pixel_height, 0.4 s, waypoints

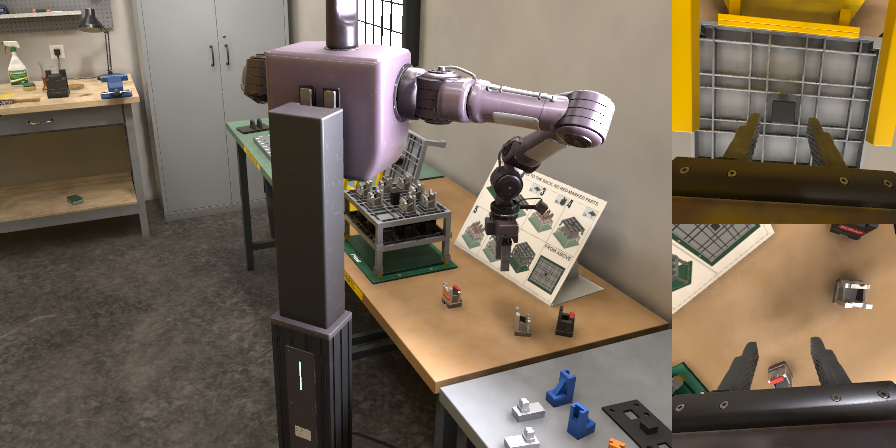R 405 768 1484, 4 100 -1, -4 0 -100, 56. L 145 720 2187, 82 49 30, -34 0 94, 50. Base. Camera 906, -1 41 91, 100 2 0

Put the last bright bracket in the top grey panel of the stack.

R522306069500513505500 L380155186500500500500 B500500500
